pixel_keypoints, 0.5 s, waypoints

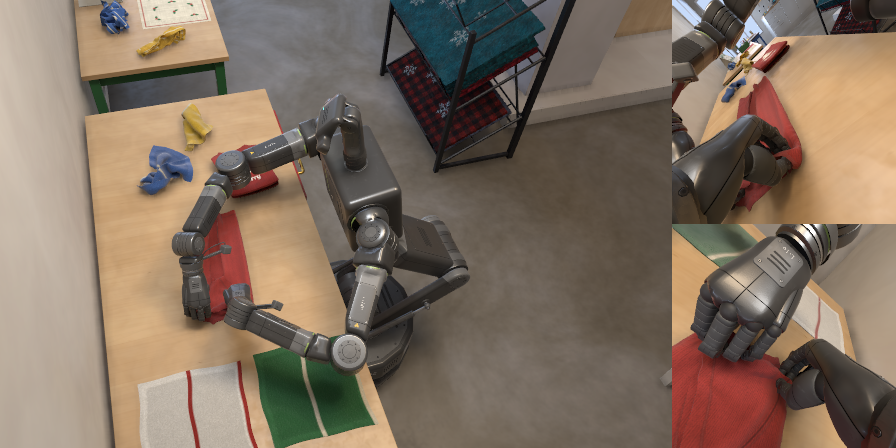R -387 256 1793, -6 62 78, 23 77 -60, 0, tips 17 45 120, 21 61 125, 4 59 124, -13 57 121, -28 58 110. L -273 247 1808, -8 53 85, 19 84 -51, 0, tips 16 -45 120, 20 -59 124, 4 -59 124, -12 -57 122, -28 -59 109. Base. Camera 2383, 6 -62 -78

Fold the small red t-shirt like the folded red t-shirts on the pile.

R364594503369623502370631502t503521490i499481493m501491497r500497500l501498500 L407597501409626501408617501t503481491i499515495m500509497r500504500l501503500 B500500500
